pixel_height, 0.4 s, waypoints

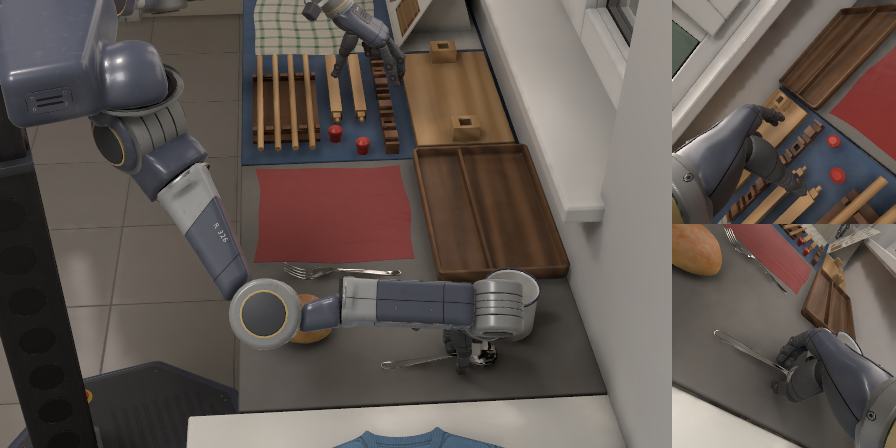R 181 1139 1085, 0 100 0, -9 0 100, 27, tips 15 26 125, 24 68 125, 6 68 125, -10 40 66, -21 39 60. L 55 1020 1701, -1 100 0, -98 -1 20, 96, tips 15 12 123, 24 -105 124, 6 -106 125, -10 -40 67, -21 -39 60. Base. Camera 1155, 0 63 78, 100 0 0

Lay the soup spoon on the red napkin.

R457354016500500500485t500508500i500491501m500492500r500500501l500500500 L365074135500500499500t500500500i499500500m500500500r500500500l501500500 B500500500
